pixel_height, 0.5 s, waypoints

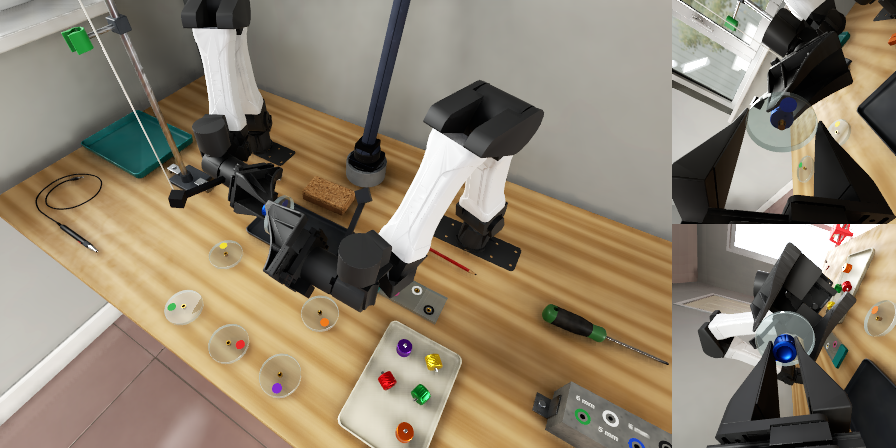R -121 451 404, 78 -3 -63, -26 89 -36, 24. L -95 455 393, -84 -1 54, 18 94 30, 75. Camera 634, 0 77 64, 100 1 0

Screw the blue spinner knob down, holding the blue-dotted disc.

R265209182502500499490 L279214180498499502484
